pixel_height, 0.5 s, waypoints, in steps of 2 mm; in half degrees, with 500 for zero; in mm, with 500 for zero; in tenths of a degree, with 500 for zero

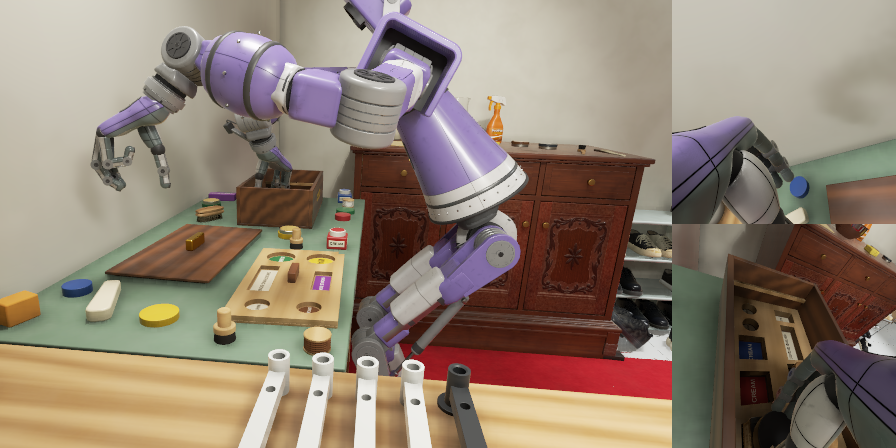R -164 249 1143, -12 99 -8, 61 14 78, 36, tips 11 0 124, 21 51 124, 5 51 122, -10 40 66. L -330 139 718, 0 100 0, 96 0 27, 53, tips 15 5 124, 21 -62 126, 4 -63 125, -10 -41 66. Base. Camera 1072, 1 27 96, 100 -4 0

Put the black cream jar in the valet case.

R267196411507500492485t501519501i499492496m500492495r500500500 L129180466500500500501t500500500i500500500m500500500r500500500
